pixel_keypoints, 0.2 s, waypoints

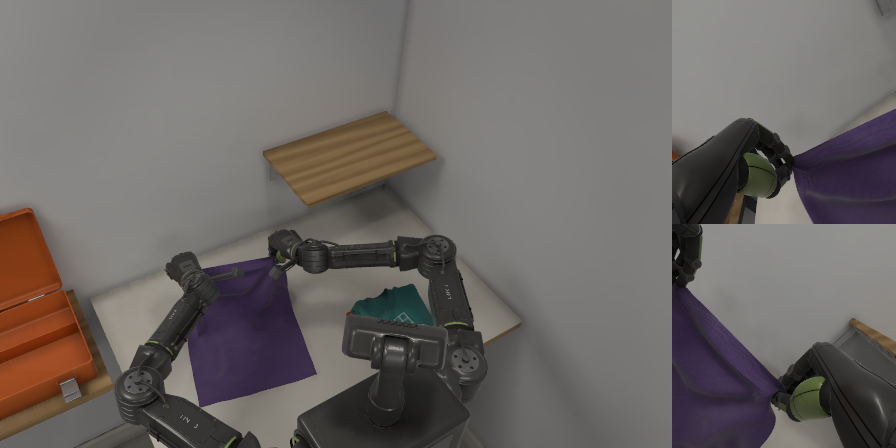R -168 91 1708, -26 44 86, -53 -81 25, 0, tips 16 39 125, 21 51 126, 4 46 125, -13 47 122, -28 49 110. L -389 137 1642, -24 40 89, 42 86 -27, 0, tips 14 -46 121, 22 -57 125, 4 -55 123, -13 -53 122, -28 -55 109. Base. Camera 1429, 5 -72 -70

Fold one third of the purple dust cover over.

R450550516441574517439566516t501522491i499486495m501495497r500500500l500500500 L357581516358602517355592517t503491495i498509497m500501500r500500500l500500500 B500501500
